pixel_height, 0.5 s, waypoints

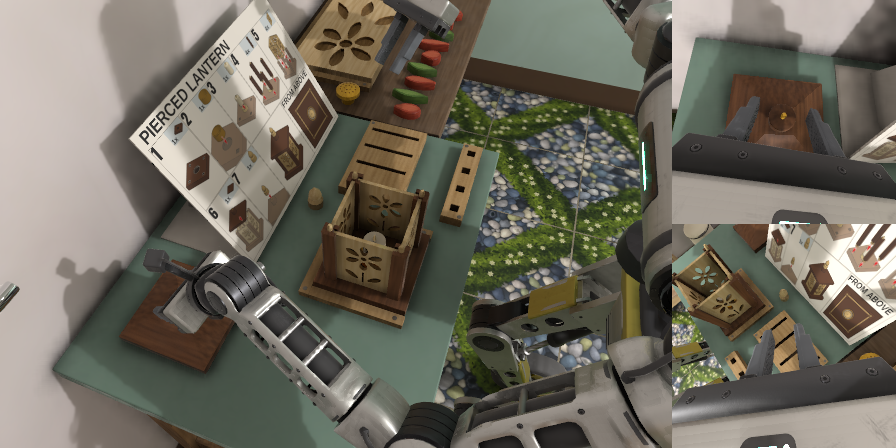R 81 510 722, -50 75 -43, -65 0 76, 26. L -260 677 371, -62 71 34, 48 0 88, 61. Base. Camera 746, -2 80 60, 100 2 0

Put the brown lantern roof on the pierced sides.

R389060236 L177296060500500500500 B500500500
